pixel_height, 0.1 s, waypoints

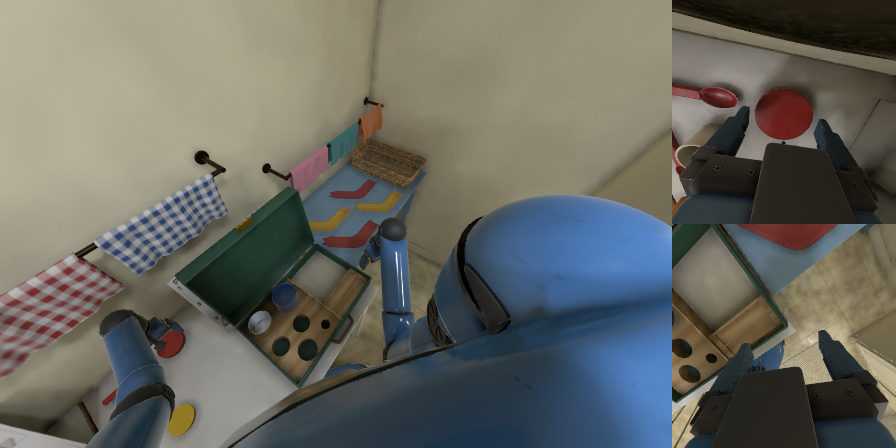R 141 721 418, -8 99 15, 87 0 49, 94. L -606 883 178, -1 100 0, 58 0 81, 94. Base. Head -29 51. Camera 925, 0 78 63, 100 0 0

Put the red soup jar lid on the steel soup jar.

R373259204 L165341042499500499500 B500500500
